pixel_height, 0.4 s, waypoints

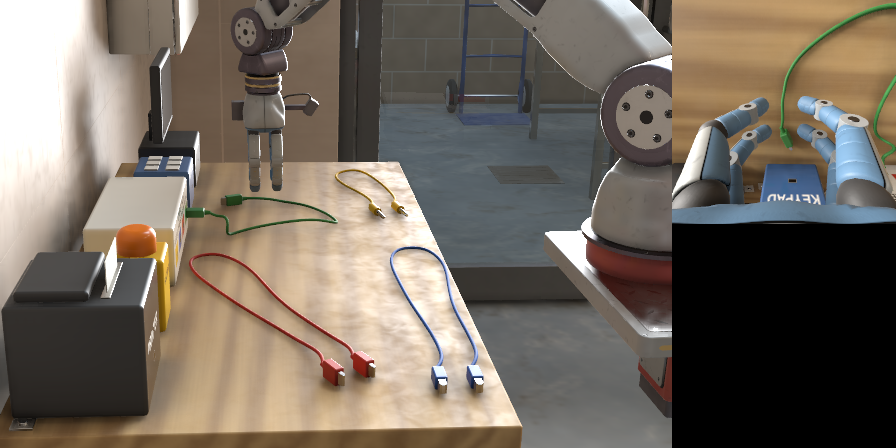R -113 492 1664, 1 100 1, 10 0 -99, 32, tips 18 -24 147, 18 24 147, -18 24 147, -18 -24 147. Base. Camera 536, 0 32 95, 100 -1 0

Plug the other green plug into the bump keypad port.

R243174051501463496501t500500500i500500500m500500500r500500500 B500500500
